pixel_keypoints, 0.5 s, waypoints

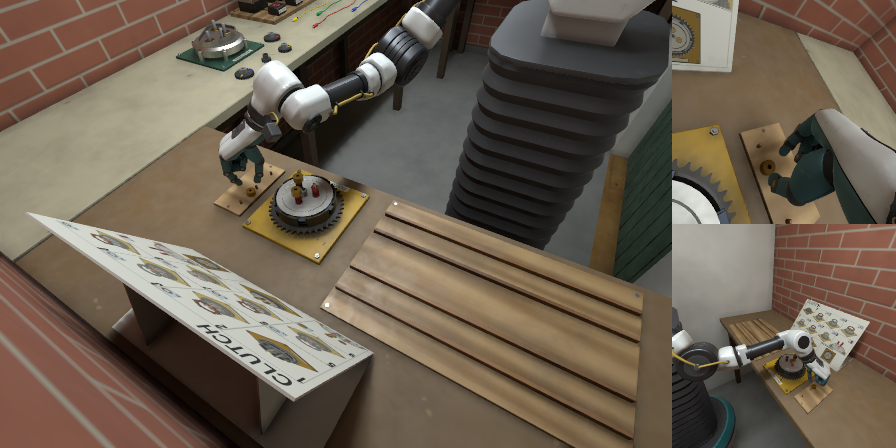R -197 -99 768, 5 64 76, -99 14 -5, 13, tips 15 27 124, 15 66 125, 7 44 74, -10 40 66, -21 39 60. Base. Camera 558, -6 -64 -76

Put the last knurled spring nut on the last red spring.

R400382532422444528406448528t500498500i500502500m500500500r500500500l500500499
